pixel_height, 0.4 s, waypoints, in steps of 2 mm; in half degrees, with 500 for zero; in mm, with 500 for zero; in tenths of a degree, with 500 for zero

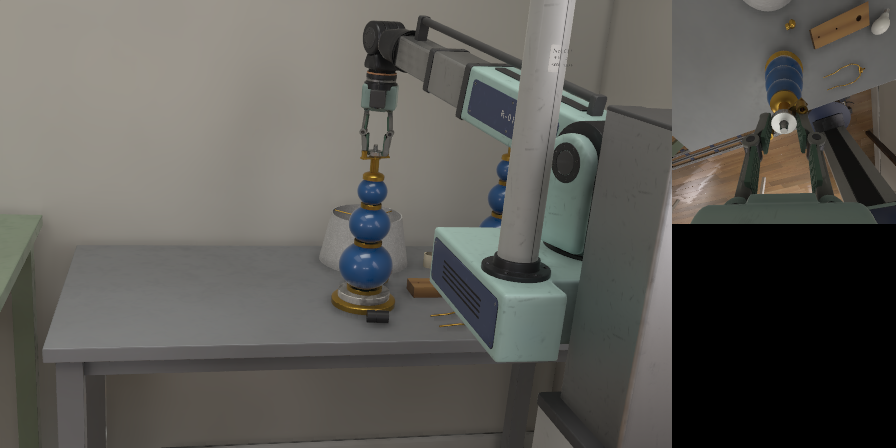R 107 336 1713, 0 100 0, 99 0 -16, 31. Base. Camera 1412, 2 29 96, 100 -7 0

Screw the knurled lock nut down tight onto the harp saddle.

R375147538500605500469 B500500500
